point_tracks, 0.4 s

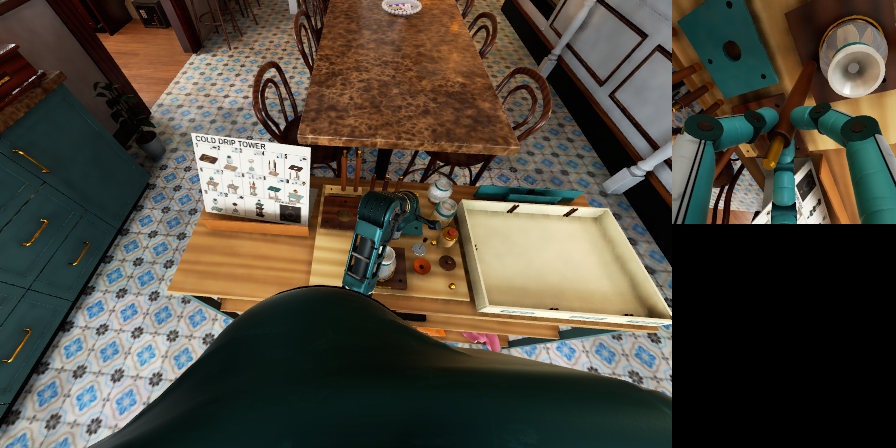R 156 -3 702, 6 27 96, -83 54 -10, 14, tips 0 -14 151, 13 8 151, -14 8 151. Base. Head -11 59. Camera 824, 0 -52 -85
0: (397.2, 208.2, 0.586)
1: (394.4, 218.7, 0.703)
2: (384.8, 225.1, 0.700)
3: (0.000, -0.014, 0.151)
4: (0.013, 0.008, 0.151)
5: (-0.014, 0.008, 0.151)
base: (0.000, 0.000, 0.000)
head: (-0.191, 1.024)

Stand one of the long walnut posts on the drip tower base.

0: (396.5, 209.3, 0.589)
1: (394.8, 218.9, 0.706)
2: (383.4, 226.6, 0.703)
3: (0.000, 0.010, 0.135)
4: (-0.020, -0.009, 0.124)
5: (0.020, -0.011, 0.123)
